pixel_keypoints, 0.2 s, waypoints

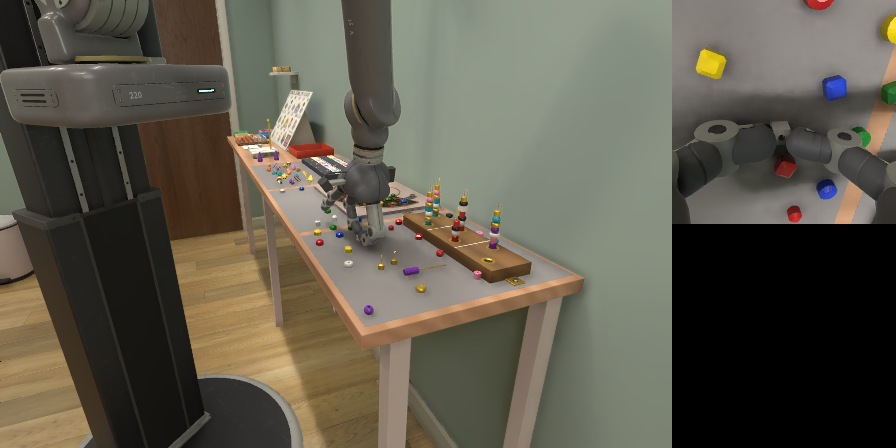R 52 24 832, -5 85 52, -41 -49 77, 6, tips 0 -18 159, 30 125 157, 0 12 161, -30 121 160. Base. Camera 1138, -3 -93 -36

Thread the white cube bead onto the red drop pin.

R528441500525518503521511497t500500498i500495505m500497498 B500500500
